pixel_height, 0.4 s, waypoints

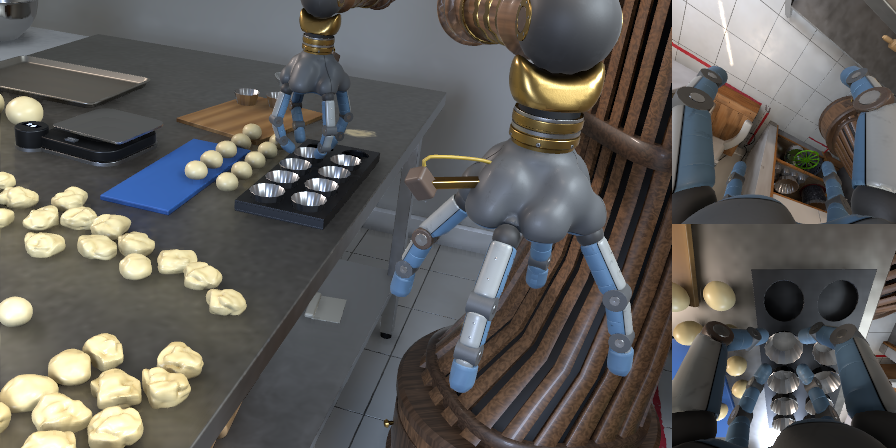R -6 490 1412, 0 100 0, 46 0 -89, 65, tips 0 -43 179, 42 0 179, 0 42 179, -41 0 179. L 200 378 626, 0 100 0, -87 0 50, 195, tips 0 110 179, 110 0 179, 0 -110 179, -110 0 179. Base. Camera 543, 4 42 90, 100 -9 0

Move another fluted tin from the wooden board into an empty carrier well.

R305115089500500500502t500500500i502500500m500502500r498500500 L503317165 B500500500
